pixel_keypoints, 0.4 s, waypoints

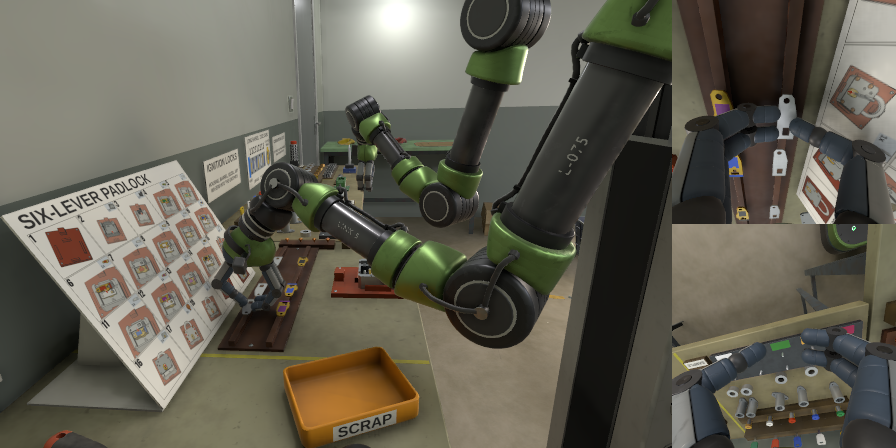R 94 -103 1194, 2 95 30, -25 30 -92, 34, tips 0 -26 130, 12 25 131, -12 25 131. L -154 150 719, -5 95 31, -100 -7 7, 9, tips 0 14 129, 12 -12 130, -12 -12 130. Base. Camera 372, -2 -95 -30

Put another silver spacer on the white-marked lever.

R530387500532445497529450504t500500501i500500500m500500500 L413518494408612494419613495t500496498i500503499m500503499 B500500500
